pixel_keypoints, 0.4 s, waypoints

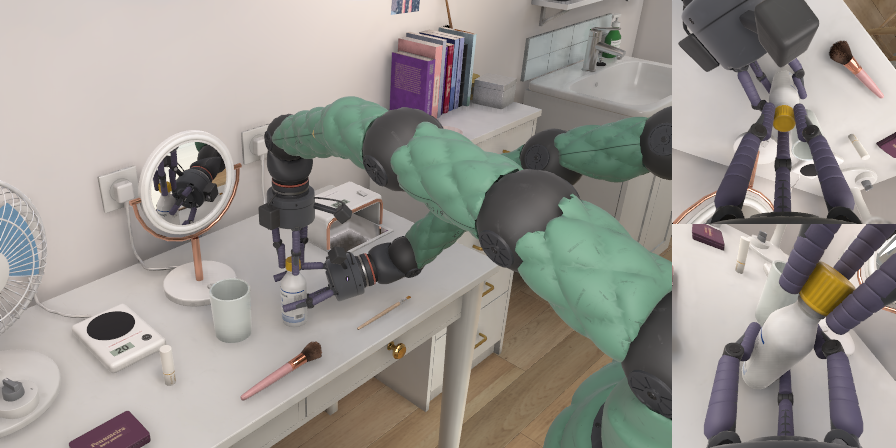R -96 136 1267, -95 30 -10, -30 -95 -3, 60. L -79 71 1225, -1 88 48, 30 46 -83, 26. Camera 787, 0 -87 -48

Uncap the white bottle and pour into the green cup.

R508578501454635501442578501 L454465499466556510447551487
